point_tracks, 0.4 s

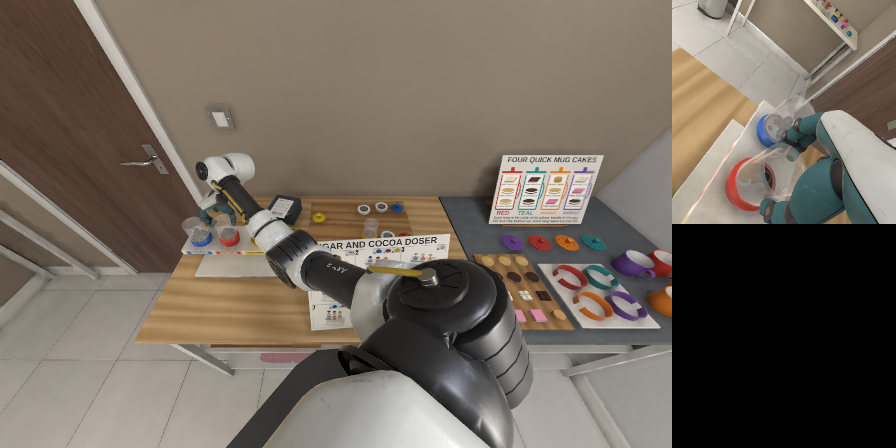R -369 -5 732, 0 68 73, -100 1 -1, 50, tips 15 15 124, 24 80 125, 6 79 125, -10 43 56, -22 42 51. Base. Head -49 47. Camera 757, 0 -68 -73
0: (206.7, 192.6, 0.644)
1: (232.7, 221.2, 0.732)
2: (211.2, 221.5, 0.731)
3: (0.015, 0.015, 0.124)
4: (0.024, 0.080, 0.125)
5: (0.006, 0.079, 0.125)
6: (-0.010, 0.043, 0.056)
7: (-0.022, 0.042, 0.051)
base: (0.000, 0.000, 0.000)
head: (-0.854, 0.818)

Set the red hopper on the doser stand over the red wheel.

0: (207.4, 194.5, 0.648)
1: (230.9, 222.7, 0.737)
2: (214.2, 222.9, 0.736)
3: (0.016, 0.030, 0.122)
4: (0.023, 0.072, 0.124)
5: (0.007, 0.072, 0.124)
6: (-0.011, 0.043, 0.056)
7: (-0.021, 0.041, 0.051)
